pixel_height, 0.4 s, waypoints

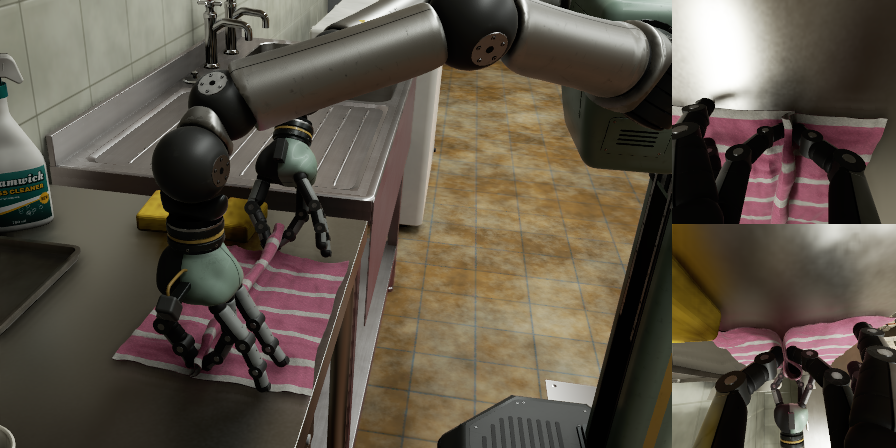R -74 485 919, -14 75 -64, 98 0 -22, 0, tips 0 -7 146, 23 78 145, 0 9 148, -23 78 145. L -130 506 659, 2 100 -2, -97 2 25, 0, tips 0 15 145, 23 -78 145, 0 -2 147, -23 -84 143. Camera 529, 2 45 89, 100 -4 0

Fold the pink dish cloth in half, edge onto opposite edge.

R271236044t500515493i500500500m500479490r500500500 L204356022500500500552t500524500i500480488m500465500r500483487
